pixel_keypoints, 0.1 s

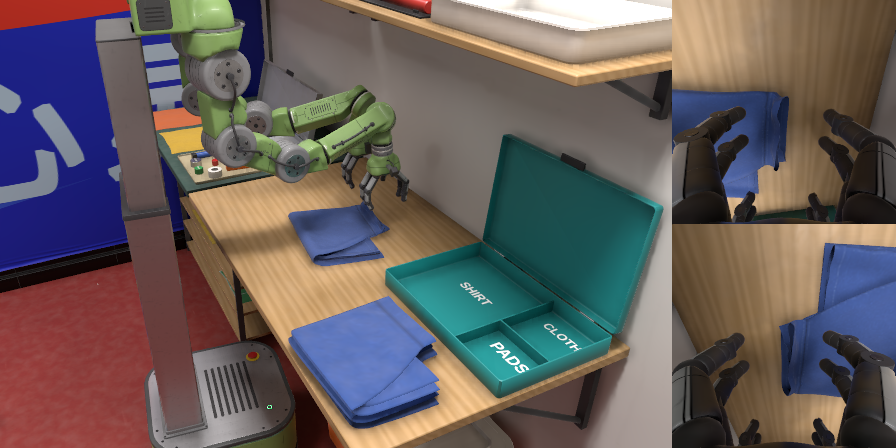R 144 -73 1794, 9 86 51, -94 24 -25, 87, tips 19 -52 146, 18 52 147, -18 51 147, -18 -52 147. L 91 -143 1918, 9 86 50, 93 -25 26, 87, tips 18 52 146, 18 -51 147, -18 -51 147, -18 51 147. Base. Camera 920, -1 -87 -48

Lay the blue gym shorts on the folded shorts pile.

R538409491555459491525471492t500504500i500497500m500497500r500503500 L517380495534428494505438496t500496500i500503500m500503500r500497500 B500500500
